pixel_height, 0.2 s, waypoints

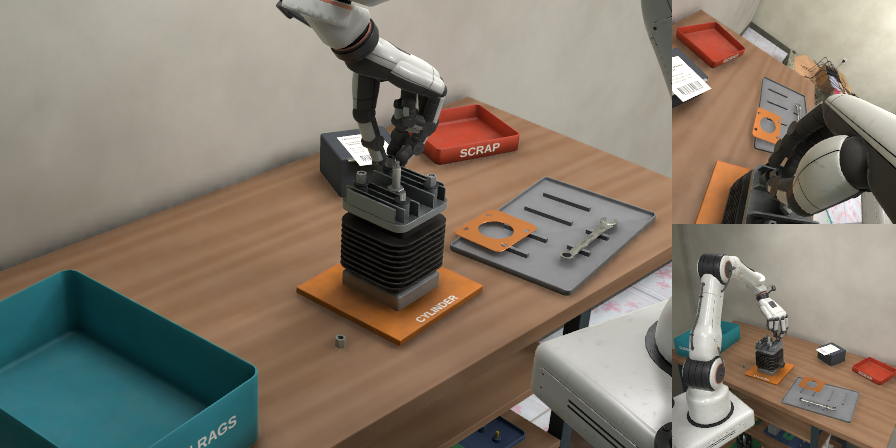R 94 692 1446, 0 100 -1, 85 1 53, 10, tips 22 50 177, 34 83 178, 8 80 177, -14 57 83, -31 57 75. Base. Camera 904, 1 49 87, 100 -2 0

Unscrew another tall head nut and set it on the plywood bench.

R389152209500500500490t500505500i500495500m501495500r500500511l501498510
